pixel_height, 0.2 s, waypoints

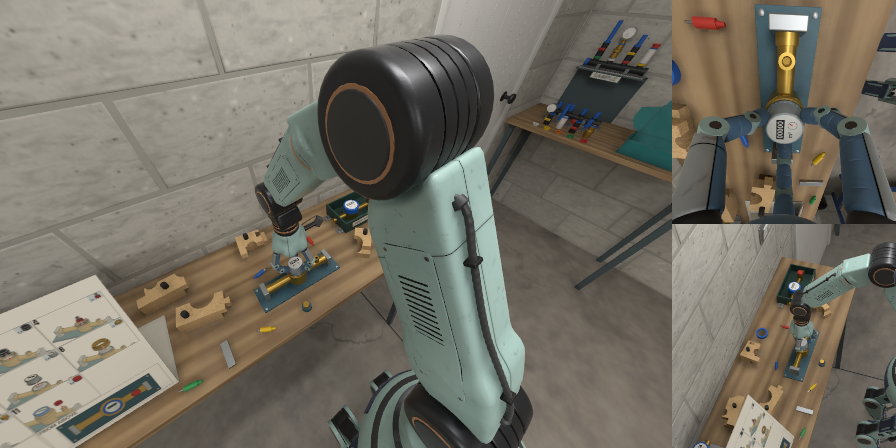R -116 569 386, 0 100 1, 13 1 -99, 40, tips 0 -28 146, 25 15 146, -23 13 147. Base. Camera 655, 0 73 69, 100 0 0

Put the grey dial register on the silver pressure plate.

R296256108500500500512t500491500i507504500m492504500 B500500500
